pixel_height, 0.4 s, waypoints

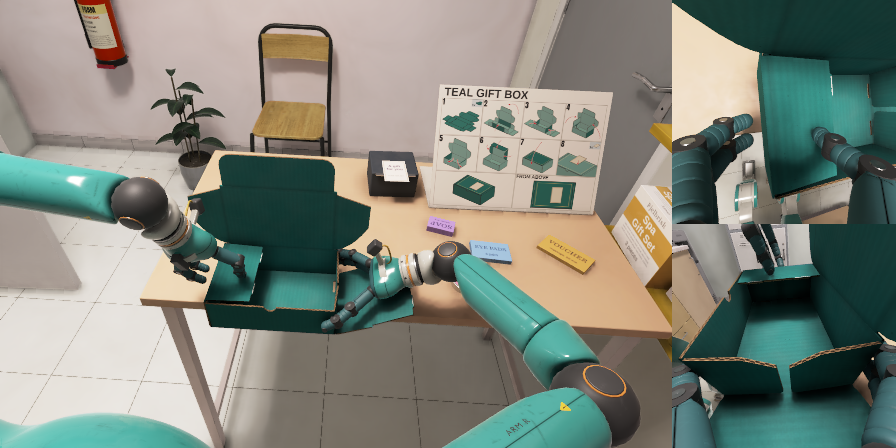R 10 624 525, -91 41 6, 8 3 100, 126, tips 0 -89 137, 12 88 138, -12 86 139. L -191 584 524, 28 91 29, 95 -24 -18, 61, tips 0 38 145, 12 -40 147, -12 -40 147. Base. Camera 667, 2 66 75, 100 -4 0

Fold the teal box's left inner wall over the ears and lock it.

R328287043500500500500t500501500i500501499m500501499 L221279062504498525489t500498501i500506500m500506500 B500500500
